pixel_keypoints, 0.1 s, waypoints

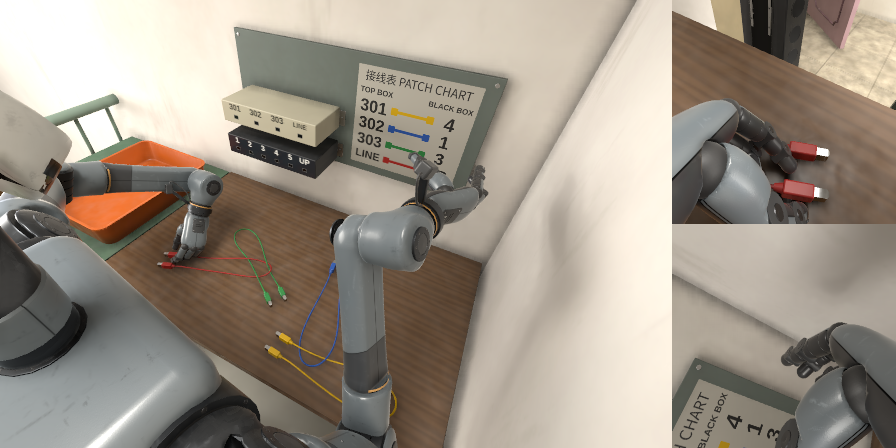R 193 -98 557, 5 -69 72, 96 24 16, 96, tips 17 -13 122, 29 106 123, 6 107 125, -18 107 121. L -464 84 931, -65 58 49, -36 -80 48, 14, tips 17 -25 123, 25 -68 125, 6 -44 75, -13 -40 67. Base. Camera 733, 5 -73 -68

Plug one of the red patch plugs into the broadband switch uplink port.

R625482500t500500500 L359507502341533504342552499t500500500i500501500m500500500r500500499 B500500500
